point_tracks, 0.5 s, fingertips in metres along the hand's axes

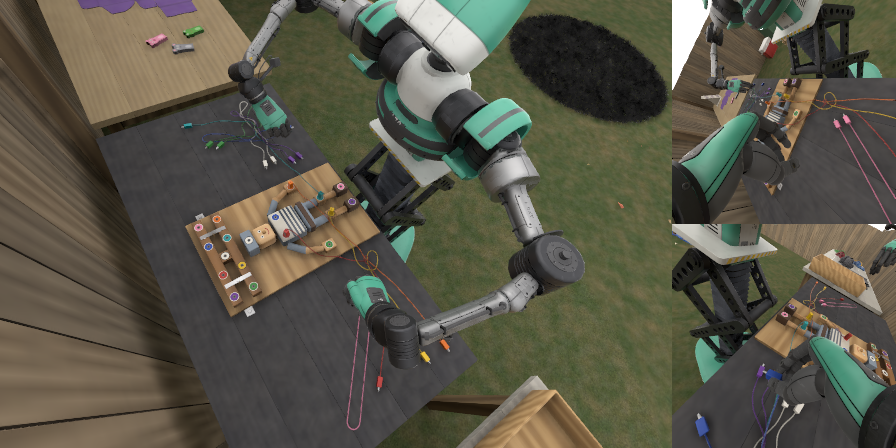R -173 -306 1072, 8 31 95, 65 71 -29, 1, tips 25 35 124, 20 58 126, 5 45 116, -9 33 67, -20 34 60. L 51 176 717, -32 44 84, 4 89 -46, 9, tips 21 -30 124, 21 -63 125, 5 -44 116, -9 -33 67, -20 -34 60. Base. Camera 928, 12 -46 -88
0: (273.1, 106.8, 0.959)
1: (280.7, 128.3, 1.075)
2: (284.6, 132.3, 1.069)
3 thumb: (0.025, 0.035, 0.124)
4 index: (0.020, 0.058, 0.126)
5 middle: (0.005, 0.045, 0.116)
6 ring: (-0.009, 0.033, 0.067)
7 little: (-0.020, 0.034, 0.060)
10: (381.9, 287.7, 0.617)
11: (358.5, 309.2, 0.711)
12: (357.6, 296.2, 0.724)
13 thumb: (0.021, -0.030, 0.124)
14 index: (0.021, -0.063, 0.125)
15 middle: (0.005, -0.044, 0.116)
16 ring: (-0.009, -0.033, 0.067)
17 little: (-0.020, -0.034, 0.060)
base: (0.000, 0.000, 0.000)

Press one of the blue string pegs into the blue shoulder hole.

0: (280.1, 114.9, 0.879)
1: (275.5, 148.9, 0.972)
2: (282.0, 150.8, 0.971)
3 thumb: (0.025, 0.043, 0.122)
4 index: (0.020, 0.051, 0.123)
5 middle: (0.005, 0.045, 0.117)
7 little: (-0.019, 0.034, 0.060)
10: (382.0, 287.6, 0.617)
11: (358.6, 309.3, 0.711)
12: (357.6, 296.0, 0.724)
13 thumb: (0.022, -0.030, 0.124)
16 ring: (-0.009, -0.033, 0.068)
17 little: (-0.019, -0.035, 0.060)
